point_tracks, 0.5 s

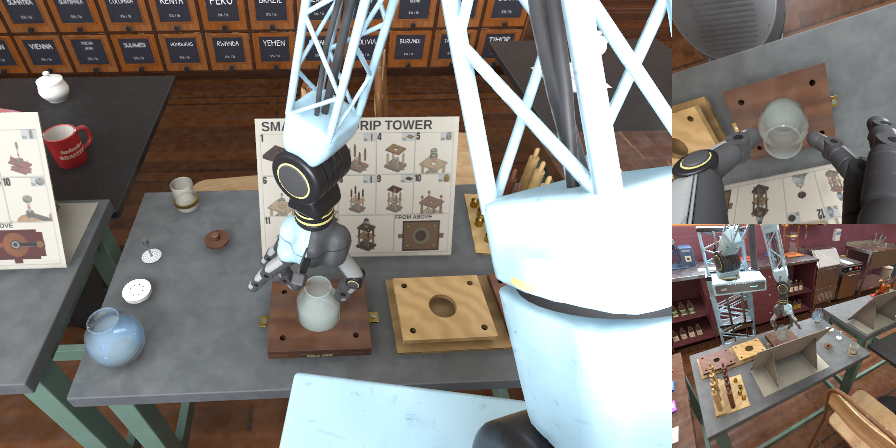R -34 114 810, 0 70 72, -96 -20 19, 63, tips 0 -44 175, 30 111 168, 0 42 178, -30 111 168. Camera 765, 1 -70 -71
0: (314.5, 241.5, 0.724)
1: (338.4, 291.1, 0.802)
2: (294.7, 280.8, 0.818)
3: (0.000, -0.044, 0.175)
4: (0.030, 0.111, 0.168)
5: (0.000, 0.042, 0.178)
6: (-0.030, 0.111, 0.168)

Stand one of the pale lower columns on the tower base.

0: (313.9, 232.9, 0.710)
1: (338.5, 284.2, 0.788)
2: (293.8, 273.9, 0.804)
3: (0.000, -0.044, 0.176)
4: (0.030, 0.125, 0.158)
6: (-0.030, 0.124, 0.158)
